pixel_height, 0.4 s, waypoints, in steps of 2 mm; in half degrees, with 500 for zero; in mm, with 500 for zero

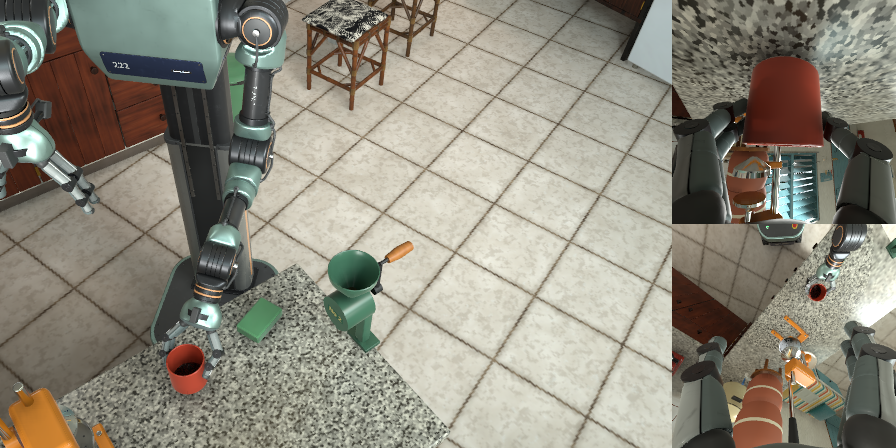R -431 727 695, 0 100 0, 99 0 -12, 126, tips 0 -75 146, 12 74 147, -12 74 147. L -270 1219 675, -25 69 -68, 94 0 -35, 72, tips 0 46 145, 12 -44 147, -12 -43 147. Camera 2170, 3 74 67, 100 -4 0

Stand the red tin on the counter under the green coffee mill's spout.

R043195721 L230357476500450500485t500482498i500515499m500514499
